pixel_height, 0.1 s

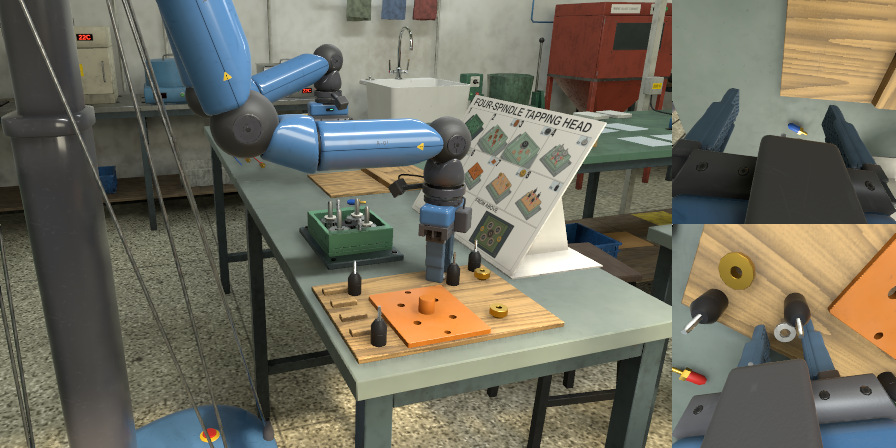R 176 394 890, 0 100 0, -46 0 -89, 37. L -21 299 1425, 0 100 0, 98 0 21, 94. Base. Camera 415, 0 33 94, 100 0 0

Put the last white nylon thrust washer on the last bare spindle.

R438269021500500500463 L327150115 B500500500
